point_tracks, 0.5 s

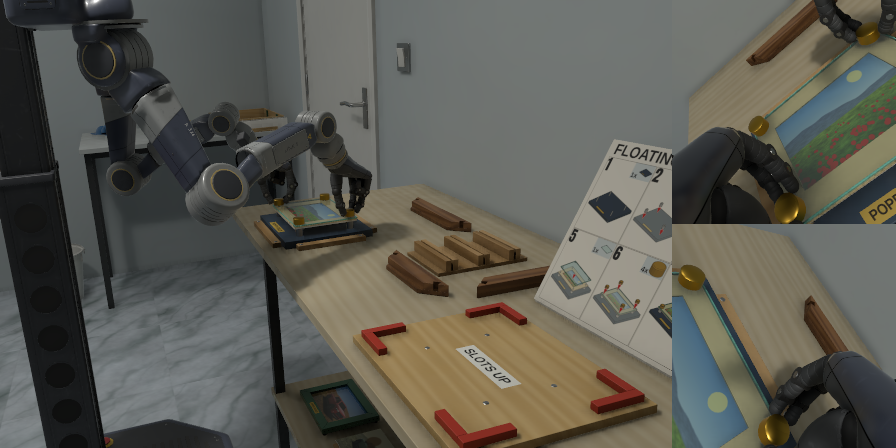R 30 -36 1514, 6 96 28, 63 -25 73, 24, tips 15 28 124, 24 67 125, 6 67 125, -10 42 57, -22 41 52. L -146 -64 1643, 5 96 27, -96 12 -25, 22, tips 14 -29 124, 24 -65 125, 6 -67 125, -10 -42 56, -22 -42 51. Base. Camera 463, -5 -96 -28
0: (345.1, 156.6, 1.481)
1: (341.8, 209.9, 1.498)
2: (353.6, 205.5, 1.530)
3: (0.015, 0.028, 0.124)
4: (0.024, 0.067, 0.125)
5: (0.006, 0.067, 0.125)
6: (-0.010, 0.042, 0.057)
7: (-0.022, 0.041, 0.052)
10: (273.3, 150.2, 1.610)
11: (268.5, 198.4, 1.637)
12: (285.1, 196.5, 1.648)
13: (0.014, -0.029, 0.124)
14: (0.024, -0.065, 0.125)
15: (0.006, -0.067, 0.125)
16: (-0.010, -0.042, 0.056)
17: (-0.022, -0.042, 0.051)
base: (0.000, 0.000, 0.000)

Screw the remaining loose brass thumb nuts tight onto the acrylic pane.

0: (346.1, 156.6, 1.481)
1: (346.3, 210.1, 1.495)
2: (350.2, 205.1, 1.536)
3: (0.015, 0.029, 0.124)
5: (0.006, 0.066, 0.125)
7: (-0.022, 0.040, 0.052)
10: (273.6, 150.5, 1.610)
11: (270.8, 199.2, 1.631)
12: (283.7, 195.9, 1.657)
13: (0.014, -0.030, 0.123)
14: (0.024, -0.066, 0.125)
15: (0.006, -0.066, 0.125)
17: (-0.021, -0.041, 0.052)
